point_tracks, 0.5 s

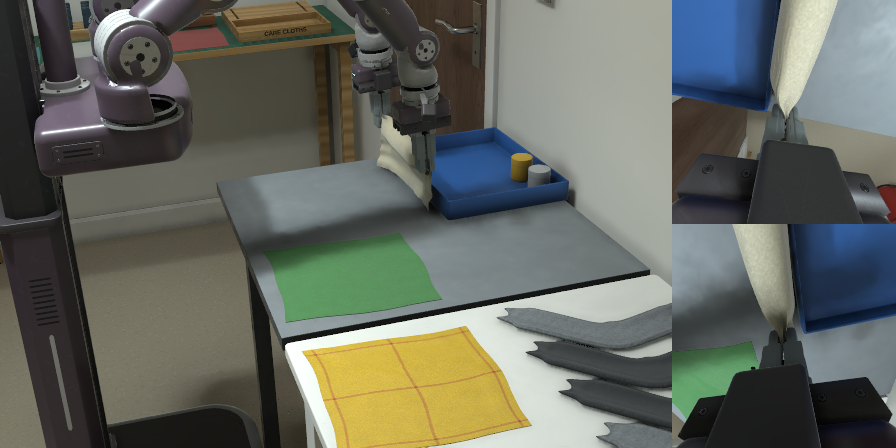R 163 -111 1732, 11 88 45, 95 -22 20, 7. L 95 -215 1954, 11 89 45, -96 22 -19, 6. Base. Camera 766, -5 -90 -43
0: (419.5, 101.0, 1.678)
1: (416.9, 164.1, 1.730)
2: (430.8, 161.1, 1.735)
10: (375.3, 63.2, 1.900)
11: (374.8, 120.2, 1.952)
12: (386.8, 117.7, 1.957)
base: (0.000, 0.000, 0.000)

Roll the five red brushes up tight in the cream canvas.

0: (426.8, 112.3, 1.691)
1: (423.5, 174.8, 1.742)
2: (437.4, 171.8, 1.748)
10: (381.8, 74.0, 1.914)
11: (380.3, 130.5, 1.964)
12: (392.6, 128.1, 1.970)
